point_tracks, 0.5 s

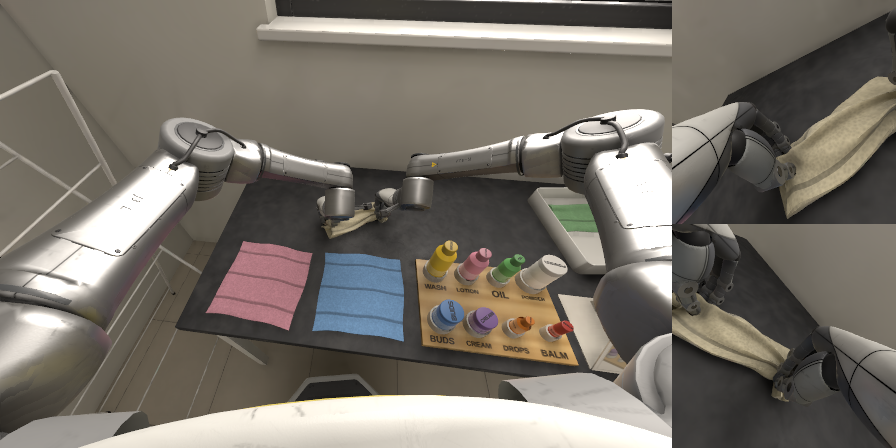R 158 -25 857, 1 61 79, -33 -74 58, 0, tips 19 53 131, 24 60 136, 6 62 136, -11 55 132. L -14 -8 853, 0 61 79, 35 74 -57, 8, tips 17 -40 133, 24 -64 135, 6 -65 135, -11 -65 131. Base. Head -4 52. Camera 693, 0 -61 -79
0: (385.8, 191.1, 0.763)
1: (381.7, 217.9, 0.852)
2: (379.2, 213.7, 0.863)
3: (0.019, 0.053, 0.131)
4: (0.024, 0.060, 0.136)
5: (0.006, 0.062, 0.136)
6: (-0.011, 0.055, 0.132)
10: (330.6, 196.6, 0.758)
11: (332.5, 223.8, 0.845)
12: (329.7, 217.8, 0.862)
13: (0.017, -0.040, 0.133)
14: (0.024, -0.064, 0.135)
15: (0.006, -0.065, 0.135)
16: (-0.011, -0.065, 0.131)
base: (0.000, 0.000, 0.000)
head: (-0.069, 0.908)

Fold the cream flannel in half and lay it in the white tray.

0: (385.7, 191.2, 0.763)
1: (381.6, 218.0, 0.852)
2: (379.1, 213.9, 0.864)
3: (0.021, 0.076, 0.119)
4: (0.022, 0.040, 0.126)
5: (0.006, 0.051, 0.130)
10: (329.6, 195.4, 0.764)
11: (332.8, 225.0, 0.844)
12: (327.8, 214.2, 0.874)
13: (0.014, -0.024, 0.135)
14: (0.025, -0.074, 0.135)
15: (0.006, -0.074, 0.135)
16: (-0.011, -0.071, 0.131)
